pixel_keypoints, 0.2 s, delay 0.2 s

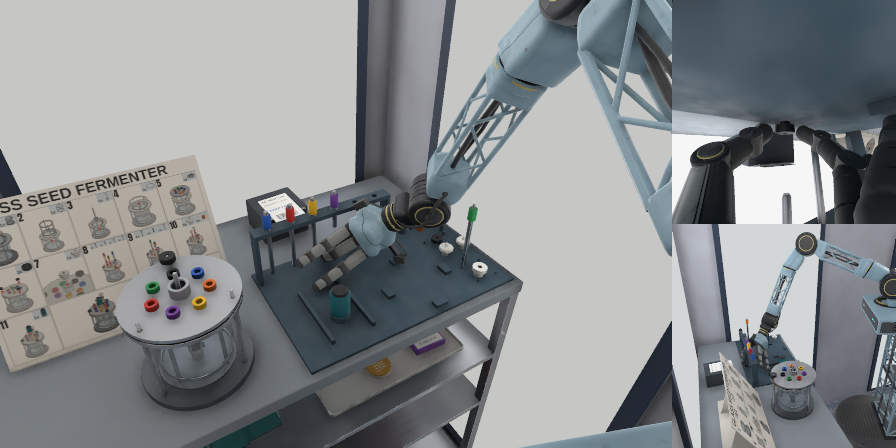R -8 53 1065, -69 36 63, -45 47 -76, 31, tips 0 -27 175, 30 124 157, 0 27 178, -30 119 162. Camera 690, -1 -82 -58

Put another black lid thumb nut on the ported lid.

R532508503499528499491542505t500503501i500500500m500494500r500506494
